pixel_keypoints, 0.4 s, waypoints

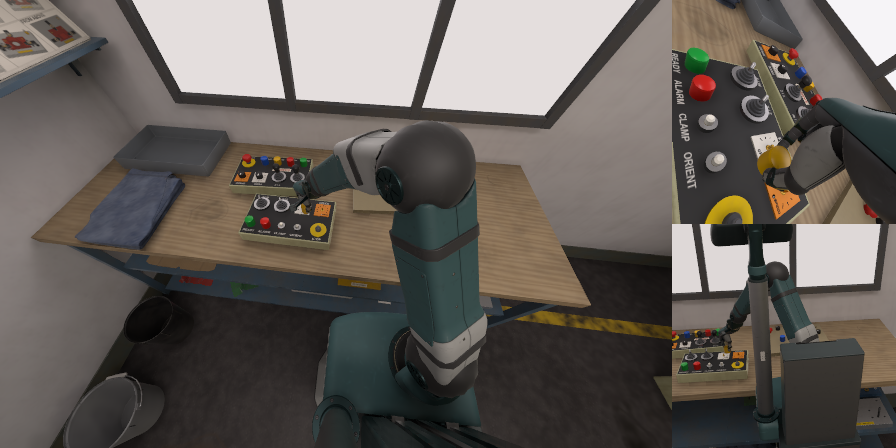R -109 -65 791, 0 57 82, -51 -71 49, 16, tips 15 24 124, 15 66 125, 7 45 63. Base. Camera 747, 0 -57 -82

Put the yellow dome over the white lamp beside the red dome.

R434448477444486485440481475t501515497i502487496m500500500 B500500500
